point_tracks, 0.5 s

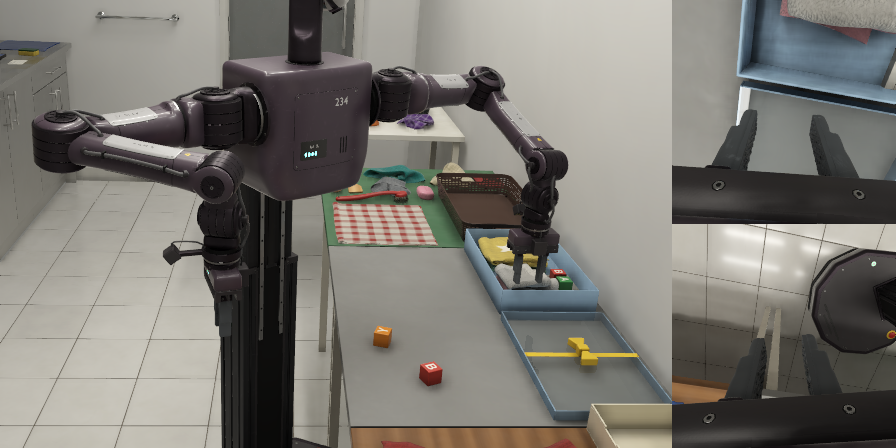R -204 181 1413, -4 93 37, -32 -36 88, 30. L 463 129 1888, -4 93 37, 99 -2 16, 45. Base. Camera 1705, 4 -93 -37
0: (221.1, 262.8, 1.369)
1: (224.6, 329.9, 1.391)
2: (219.1, 316.9, 1.435)
10: (533.6, 230.6, 1.844)
11: (539.6, 276.1, 1.893)
12: (514.1, 277.0, 1.883)
base: (0.000, 0.000, 0.000)

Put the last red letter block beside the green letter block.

0: (220.9, 263.0, 1.369)
1: (224.5, 330.1, 1.391)
2: (219.0, 317.1, 1.434)
10: (508.0, 244.8, 1.759)
11: (515.5, 291.5, 1.811)
12: (487.5, 293.6, 1.796)
